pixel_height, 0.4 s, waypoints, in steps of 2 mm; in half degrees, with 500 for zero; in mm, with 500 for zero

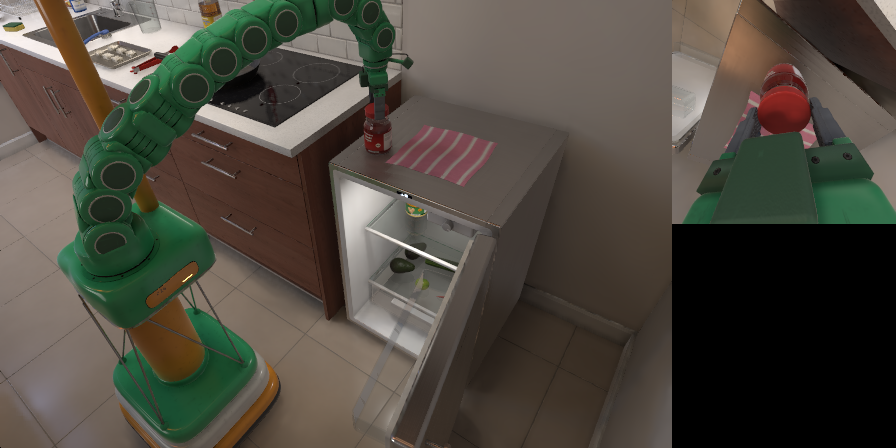R 66 614 1175, 0 100 0, -12 0 99, 71. Camera 1601, -6 67 74, 100 9 0

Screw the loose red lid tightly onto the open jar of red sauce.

R376110491500500500490
